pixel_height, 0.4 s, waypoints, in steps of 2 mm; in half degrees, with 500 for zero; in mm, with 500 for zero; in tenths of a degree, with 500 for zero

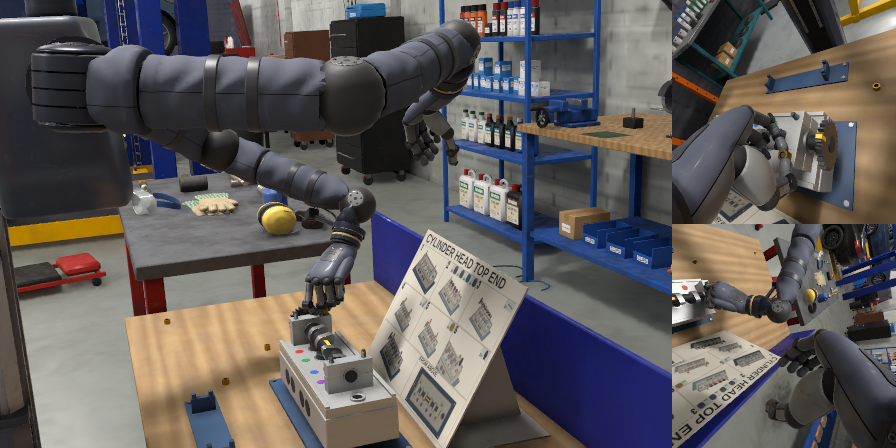R 162 218 1346, 32 92 23, -66 4 75, 44, tips 15 17 124, 21 76 126, 4 76 125, -12 77 122, -27 78 110. L -49 526 1445, 0 100 0, 58 0 82, 2, tips 18 -34 107, 21 -57 109, 7 -45 63, -10 -42 56, -22 -42 51. Base. Camera 1452, -1 23 97, 100 5 0

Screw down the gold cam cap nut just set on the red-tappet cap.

R436156617500500500499t500500500i500501500m500501500r500499500l500500500 L324314463500504500507t500504501i500495500m500500501r500501501l500501501 B500500500
